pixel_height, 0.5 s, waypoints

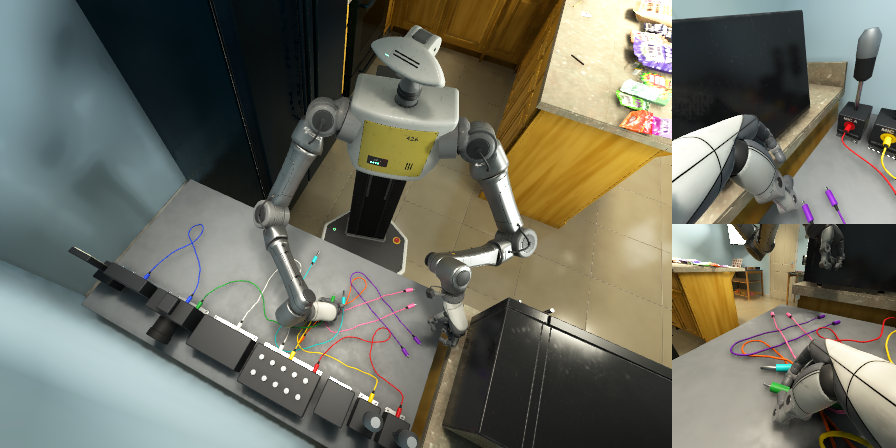R 30 1225 326, 13 86 48, 96 1 -27, 0, tips 19 43 121, 19 66 123, 7 47 76, -11 44 68. L 363 1065 180, -31 93 -21, -57 0 82, 10, tips 17 -32 122, 18 -70 123, 7 -47 80, -11 -43 71. Base. Camera 1229, 3 88 47, 100 -4 0

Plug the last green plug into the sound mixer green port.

R330299026500500499500t505535477i510461470m500500495r500501494 L436333164500500500499t500499500i500500500m500500500r500500499
